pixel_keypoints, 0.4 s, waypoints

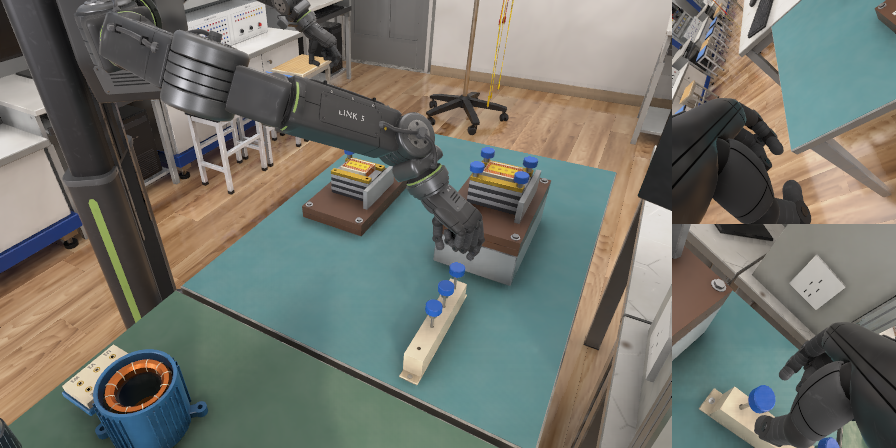R 194 41 783, 2 81 58, 85 29 -44, 24, tips 13 14 104, 12 65 105, 5 37 63, -8 34 55, -18 32 50. L -32 -442 1363, 4 81 58, -96 -13 25, 16, tips 14 -20 90, 14 -59 92, 5 -36 62, -8 -34 55, -18 -33 50. Base. Camera 617, -3 -81 -58

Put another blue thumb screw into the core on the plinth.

R628473520606557519633570517t500500500i500499500m500500500r500500499l500500500 L486199500483265499493266501t500500500i500501500m500500500r500500500l500500499 B500500500
